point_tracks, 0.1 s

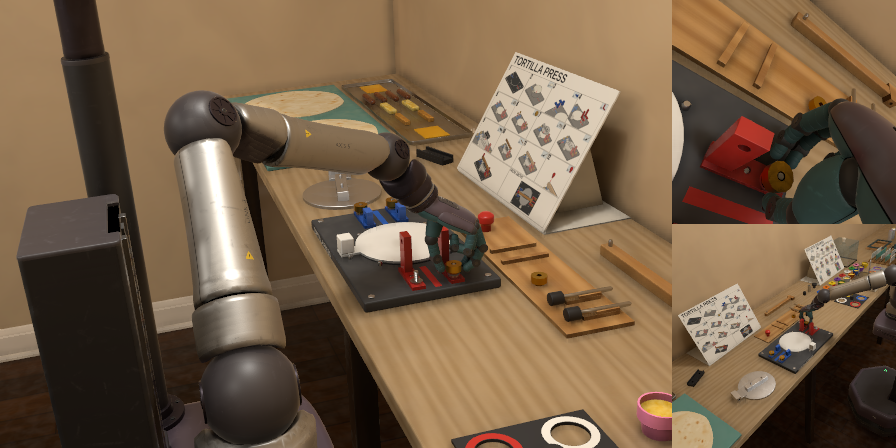R 201 67 1443, 6 92 38, 99 -10 10, 29, tips 13 25 124, 24 69 125, 6 68 125, -10 41 60, -22 40 54. Base. Camera 682, -7 -92 -39
0: (452.4, 196.6, 1.398)
1: (438.6, 263.9, 1.441)
2: (466.6, 260.9, 1.446)
3: (0.013, 0.025, 0.124)
4: (0.024, 0.069, 0.125)
5: (0.006, 0.068, 0.125)
6: (-0.010, 0.041, 0.060)
7: (-0.022, 0.040, 0.054)
base: (0.000, 0.000, 0.000)

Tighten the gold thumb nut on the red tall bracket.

0: (451.7, 197.3, 1.397)
1: (441.2, 267.4, 1.430)
2: (463.4, 258.7, 1.456)
3: (0.014, 0.023, 0.124)
4: (0.023, 0.070, 0.125)
5: (0.006, 0.069, 0.125)
6: (-0.010, 0.041, 0.061)
7: (-0.021, 0.038, 0.057)
